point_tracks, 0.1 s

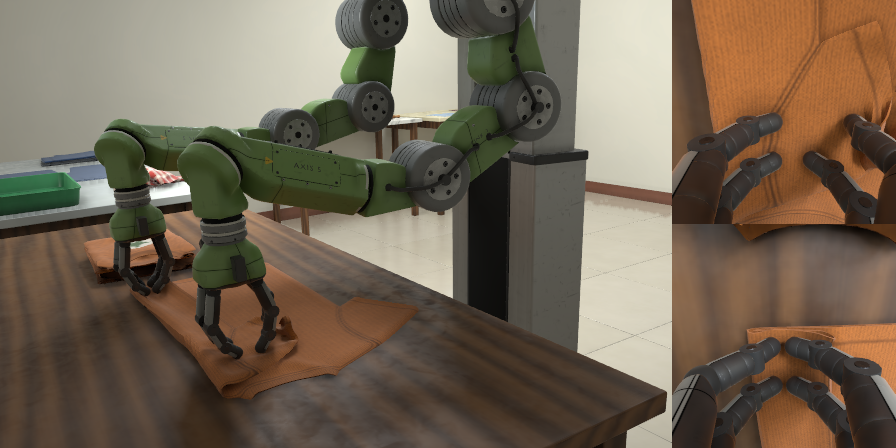R -340 110 1122, 9 96 26, 86 -21 46, 3, tips 18 -10 146, 18 9 146, -18 9 146, -18 -9 147. L -136 165 858, 8 97 25, 86 -19 47, 49, tips 18 56 149, 18 -9 147, -18 -9 146, -18 25 149. Base. Camera 1156, -5 -97 -24
0: (135.9, 219.8, 1.091)
1: (141.2, 285.1, 1.116)
2: (153.6, 282.0, 1.127)
3: (0.018, -0.010, 0.146)
4: (0.018, 0.009, 0.146)
5: (-0.018, 0.009, 0.146)
6: (-0.018, -0.009, 0.147)
10: (226.8, 259.4, 0.828)
11: (260.0, 334.8, 0.874)
12: (213.4, 348.6, 0.842)
13: (0.018, 0.056, 0.149)
14: (0.018, -0.009, 0.147)
15: (-0.018, -0.009, 0.146)
16: (-0.018, 0.025, 0.149)
base: (0.000, 0.000, 0.000)

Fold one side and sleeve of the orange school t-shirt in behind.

0: (135.8, 220.1, 1.091)
1: (140.8, 285.4, 1.116)
2: (153.8, 282.2, 1.127)
3: (0.018, -0.010, 0.147)
10: (228.0, 261.8, 0.829)
11: (263.0, 336.3, 0.876)
12: (212.6, 351.4, 0.841)
13: (0.018, 0.060, 0.149)
14: (0.018, -0.010, 0.147)
15: (-0.018, -0.010, 0.147)
16: (-0.018, 0.035, 0.150)
